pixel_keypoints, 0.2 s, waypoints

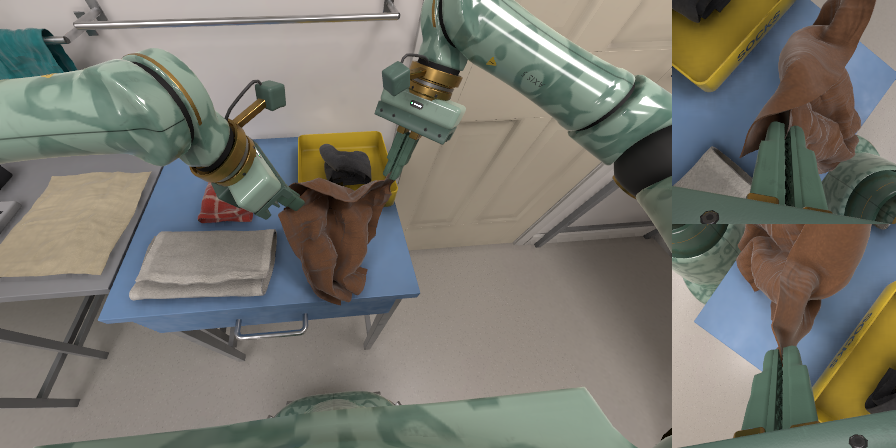R 95 -90 427, -25 76 60, -80 -52 32, 2. L -66 -37 396, 42 29 86, 53 69 -49, 2. Base. Head -5 55. Camera 1282, 0 -57 -82

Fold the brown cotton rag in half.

R602288458564411456556403455 L386376453454451461450439457 B500500500
